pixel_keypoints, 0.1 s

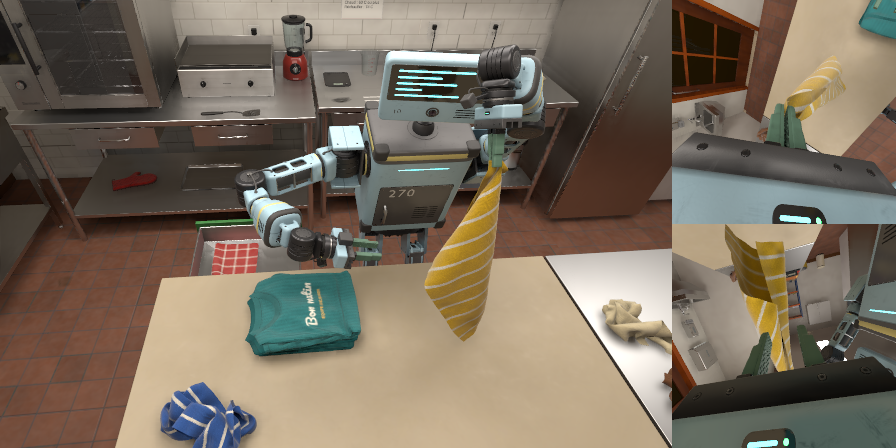R 108 74 1138, 96 10 25, -13 -66 74, 37. L 359 -140 923, 4 97 22, -21 -21 96, 3. Base. Camera 2004, 3 -75 -67

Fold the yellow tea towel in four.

R496533500 L660325500652406504661407498 B500500500
